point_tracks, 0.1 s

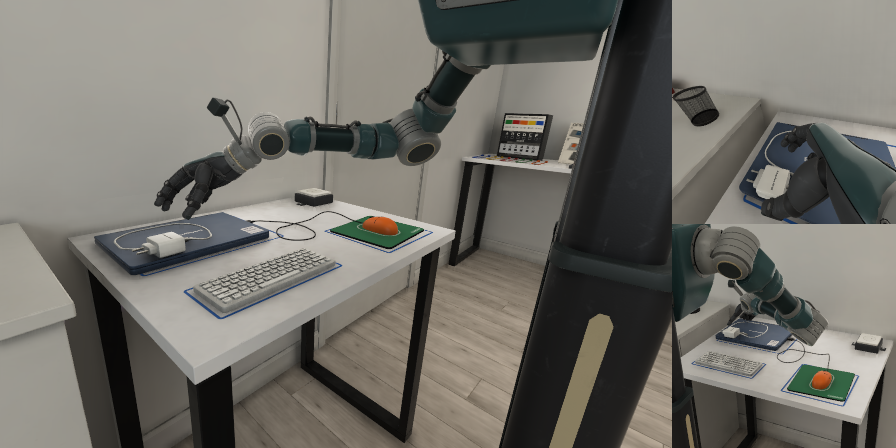R -303 -32 632, -44 85 -27, -78 -22 58, 77, tips 15 1 125, 23 93 125, 6 93 125, -10 40 66, -21 39 60. Base. Camera 1027, 5 -95 -30
0: (209.4, 155.5, 0.664)
1: (188.4, 211.3, 0.604)
2: (162.4, 201.3, 0.660)
3: (0.015, 0.001, 0.125)
4: (0.023, 0.093, 0.125)
5: (0.006, 0.093, 0.125)
6: (-0.010, 0.040, 0.066)
7: (-0.021, 0.039, 0.060)
base: (0.000, 0.000, 0.000)

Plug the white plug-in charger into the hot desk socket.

0: (207.8, 156.0, 0.665)
1: (186.8, 211.4, 0.603)
2: (160.3, 201.7, 0.658)
3: (0.015, 0.000, 0.125)
